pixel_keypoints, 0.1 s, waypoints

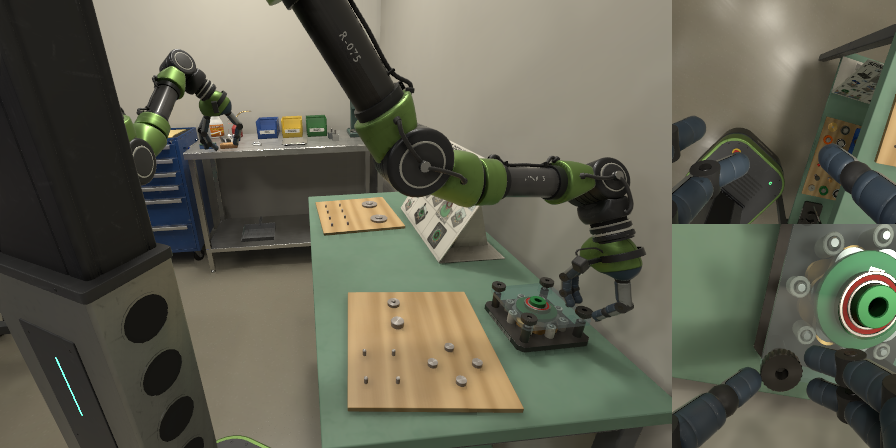R 475 155 676, -2 87 50, -43 -46 78, 28, tips 0 -23 145, 12 21 147, -12 22 146. L -344 -253 1102, 8 83 56, 95 -23 20, 57, tips 0 31 145, 12 -57 147, -12 -29 147. Base. Camera 515, -3 -91 -41

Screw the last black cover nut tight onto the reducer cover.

R774541508764630510731613491t500501501i500500500m500500500 L379319500403374500375381499t500500500i500500499m500499500 B500500500
